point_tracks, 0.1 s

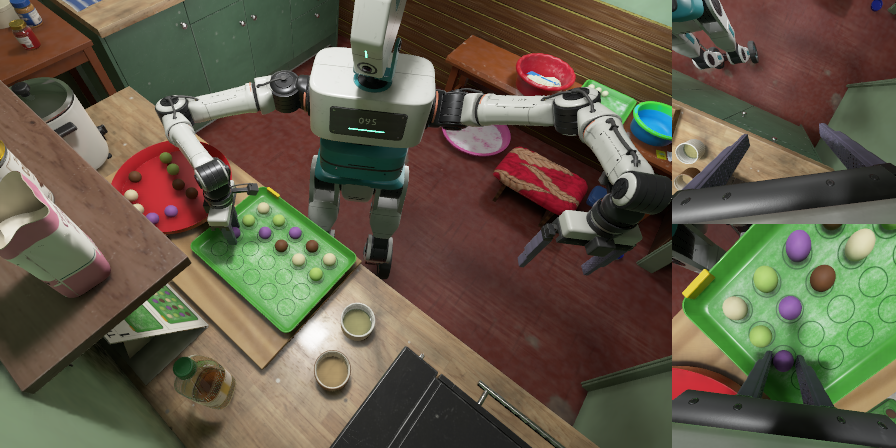R -295 26 1079, -3 53 85, 0 85 -53, 44. L 478 88 815, -4 53 85, 99 12 -4, 128. Base. Camera 989, 4 -53 -85
0: (223.6, 208.6, 0.978)
1: (234.3, 222.8, 1.096)
2: (231.0, 241.7, 1.062)
10: (587.9, 235.5, 0.713)
11: (588.9, 267.6, 0.812)
12: (520.1, 259.0, 0.817)
base: (0.000, 0.000, 0.000)

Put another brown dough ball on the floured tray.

0: (222.2, 204.8, 0.963)
1: (233.1, 219.7, 1.082)
2: (229.8, 238.7, 1.048)
10: (587.9, 235.4, 0.713)
11: (588.9, 267.6, 0.812)
12: (520.1, 258.9, 0.817)
